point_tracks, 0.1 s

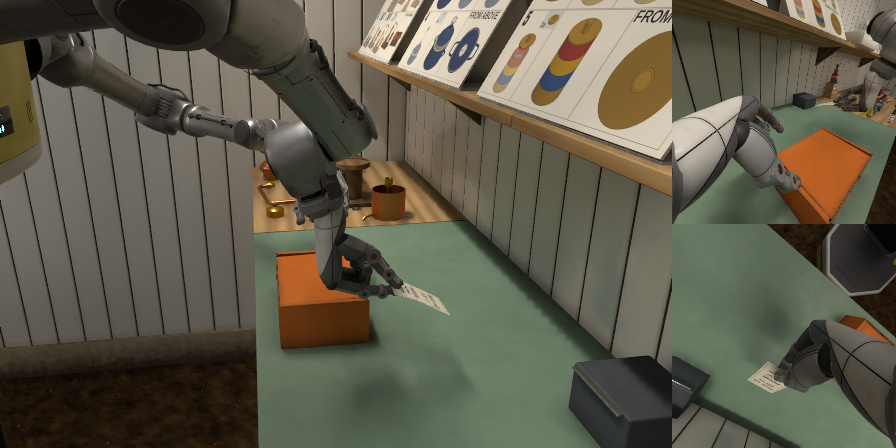R 79 86 819, 87 41 26, -47 85 24, 0, tips 18 46 134, 18 56 135, 7 48 68, -11 47 60. L -28 -20 1105, -1 91 -41, -94 14 32, 50, tips 11 -6 134, 16 -96 135, 7 -47 80, -11 -43 72. Base. Camera 1304, -1 -94 -35
0: (316.4, 249.9, 0.788)
1: (393.9, 277.7, 0.817)
2: (387.0, 289.2, 0.822)
3: (0.018, 0.046, 0.134)
4: (0.018, 0.056, 0.135)
5: (0.007, 0.048, 0.068)
6: (-0.011, 0.047, 0.060)
10: (321.7, 158.6, 1.155)
11: (304.0, 215.1, 1.116)
12: (337.6, 210.0, 1.094)
13: (0.011, -0.006, 0.134)
14: (0.016, -0.096, 0.135)
15: (0.007, -0.047, 0.080)
16: (-0.011, -0.043, 0.072)
base: (0.000, 0.000, 0.000)

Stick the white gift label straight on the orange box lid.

0: (294.3, 234.6, 0.825)
1: (368.3, 263.2, 0.856)
2: (361.4, 274.3, 0.861)
3: (0.021, 0.079, 0.116)
4: (0.024, 0.026, 0.117)
10: (321.7, 158.7, 1.155)
11: (303.9, 215.2, 1.117)
12: (337.7, 210.1, 1.094)
13: (0.012, -0.005, 0.134)
14: (0.016, -0.097, 0.136)
